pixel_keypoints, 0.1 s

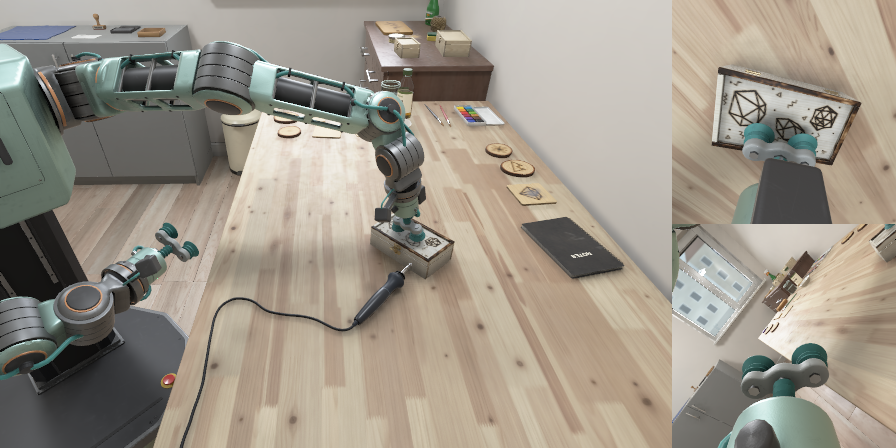R -271 28 713, 41 -51 76, 74 67 5, 40. L 151 15 857, 20 72 67, 68 39 -62, 40. Camera 587, 0 -80 -60

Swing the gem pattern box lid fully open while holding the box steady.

R291585499 L565443499582518499560501499
